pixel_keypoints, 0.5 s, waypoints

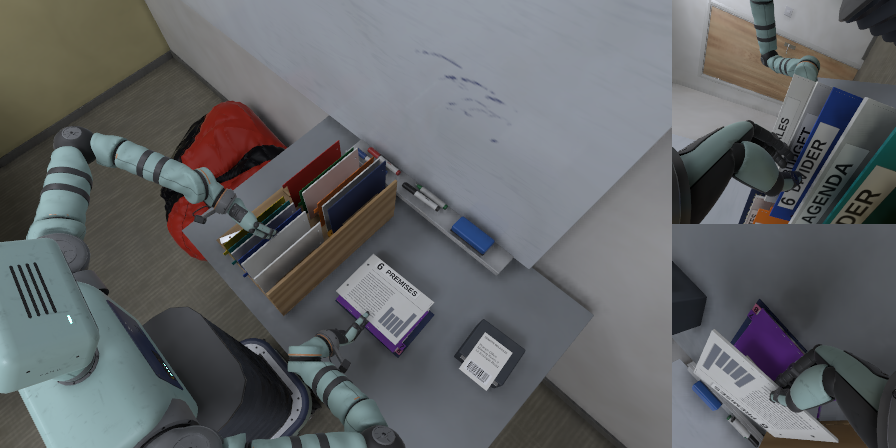R 78 236 1035, 70 -68 21, 16 43 89, 0, tips 12 33 104, 18 43 106, 4 45 105. L -174 19 1032, 58 33 75, -61 -44 66, 15, tips 13 -25 104, 18 -53 105, 3 -53 105. Base. Camera 1872, -8 -45 -89

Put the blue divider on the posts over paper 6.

R497691503529637504530639505t506531483i498478488m500491495 L399492517430510517438521513t500500500i500500500m500501500 B500500500
